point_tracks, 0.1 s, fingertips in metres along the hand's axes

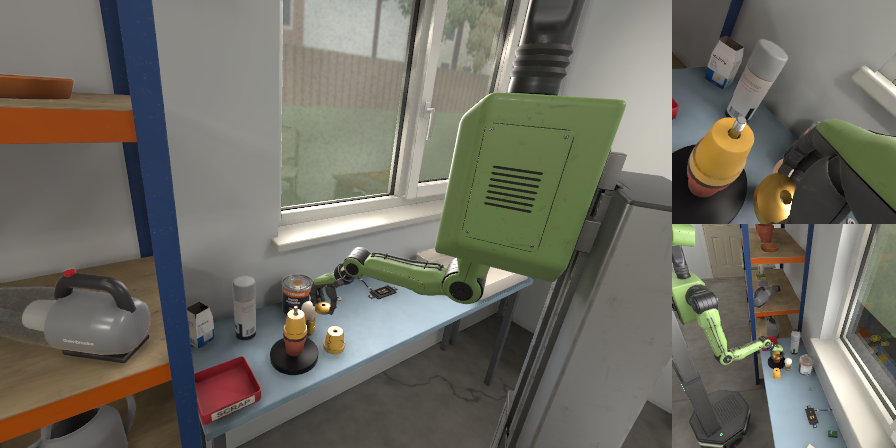R -40 262 1066, -7 93 36, -76 -29 58, 49, tips 15 15 125, 21 79 125, 4 79 125, -13 73 122. Base. Camera 812, 7 -93 -36
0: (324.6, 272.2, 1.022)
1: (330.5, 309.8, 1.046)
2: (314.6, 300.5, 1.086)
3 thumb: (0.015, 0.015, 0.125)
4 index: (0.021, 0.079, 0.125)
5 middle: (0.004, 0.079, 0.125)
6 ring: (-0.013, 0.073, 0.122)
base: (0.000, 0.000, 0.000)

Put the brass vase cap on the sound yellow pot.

0: (310.1, 266.8, 0.994)
1: (315.3, 304.2, 1.024)
2: (301.8, 297.5, 1.052)
3 thumb: (0.015, 0.026, 0.123)
4 index: (0.021, 0.072, 0.125)
5 middle: (0.005, 0.073, 0.124)
